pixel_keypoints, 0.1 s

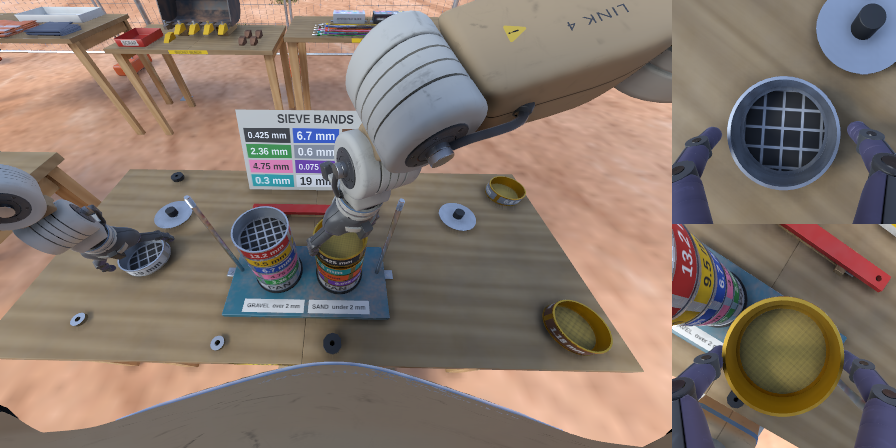R 10 26 437, -12 38 92, 87 -40 28, 101, tips 0 -60 146, 0 58 147. L -499 73 572, -26 29 92, 78 -51 38, 120, tips 0 69 146, 0 -68 147. Base. Camera 544, 0 -60 -80

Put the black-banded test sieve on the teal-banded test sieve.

R516484514480539516527505506t500519501i500470499 L277529514334523508279566515t500501500i500500500 B500500500
